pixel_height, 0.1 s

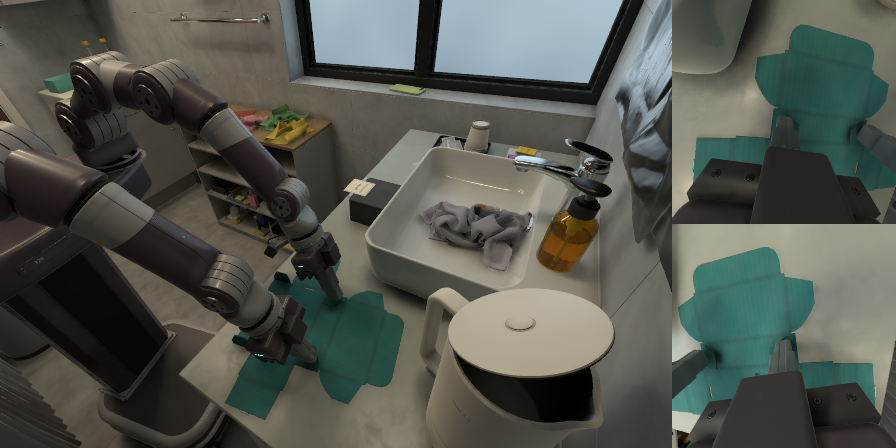R -91 535 279, 39 92 0, -30 13 -95, 0. L -43 534 410, 31 92 -26, -38 -13 -91, 0. Base. Camera 559, -5 64 76, 100 7 0

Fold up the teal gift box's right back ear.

R302347053500498500501 L333282055500500500500 B500500500
